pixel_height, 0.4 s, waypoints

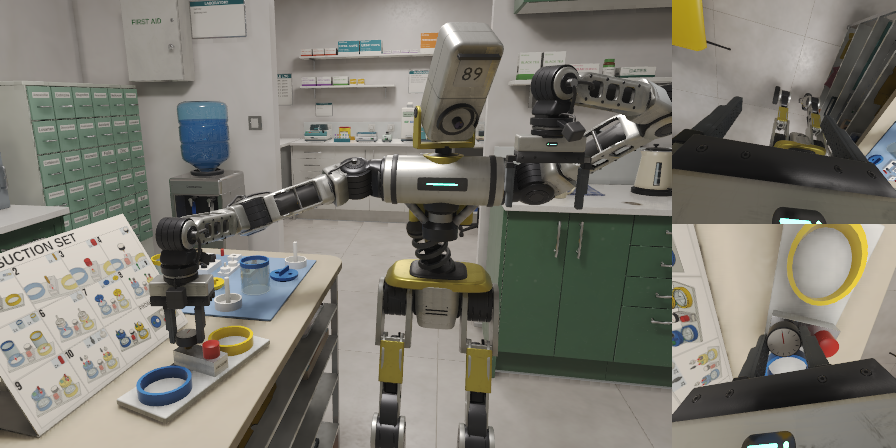R -298 447 860, 0 100 0, 100 0 -1, 43. L 381 188 870, 0 100 0, -98 0 21, 110. Base. Camera 520, 0 25 97, 100 1 0

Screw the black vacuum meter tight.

R186334075500499500513 L542200333
